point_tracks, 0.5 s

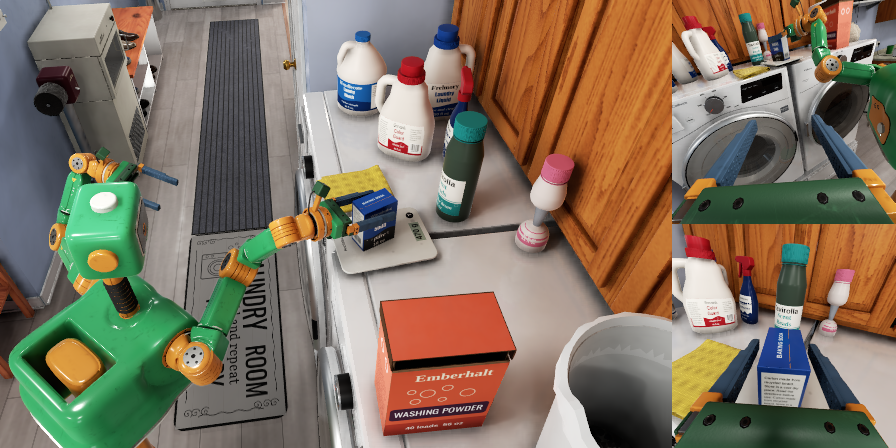R 94 -40 1113, 85 -25 47, 51 60 -61, 72. L -438 -78 1311, 94 35 -6, -31 73 -60, 80. Camera 2240, -1 -71 -70
0: (331.0, 218.0, 1.057)
1: (366.5, 192.6, 1.141)
2: (390.3, 217.0, 1.085)
10: (120.7, 176.5, 1.318)
11: (153.2, 206.6, 1.280)
12: (173.3, 179.2, 1.341)

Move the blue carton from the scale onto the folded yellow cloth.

0: (332.5, 218.5, 1.058)
1: (367.9, 193.1, 1.142)
2: (391.8, 217.5, 1.086)
10: (120.7, 176.4, 1.318)
11: (153.1, 206.5, 1.281)
12: (173.2, 179.2, 1.341)
